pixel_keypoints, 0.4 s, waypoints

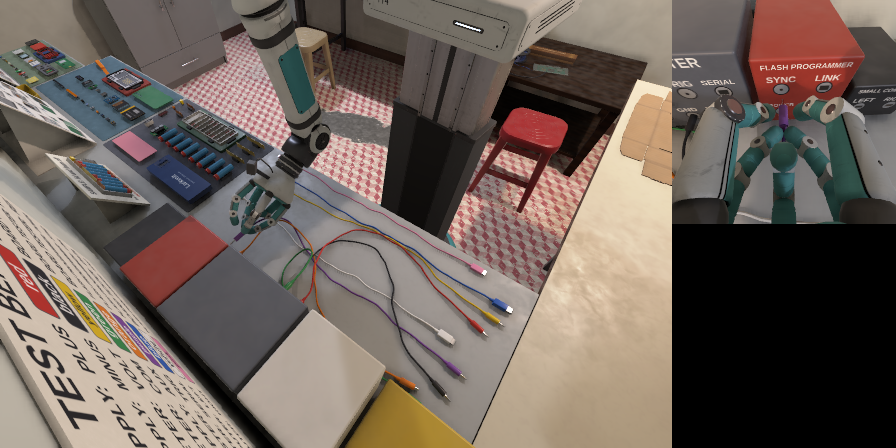R -200 5 715, -57 82 3, -14 -14 98, 23, tips 0 -29 146, 28 -9 147, 5 6 146, 12 -17 93, -8 -3 147. Base. Camera 669, -3 -60 -80

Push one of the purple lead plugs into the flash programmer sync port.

R439439499409507501410503492t500500500i500500500m499498499r500500500l503501499 B500500500
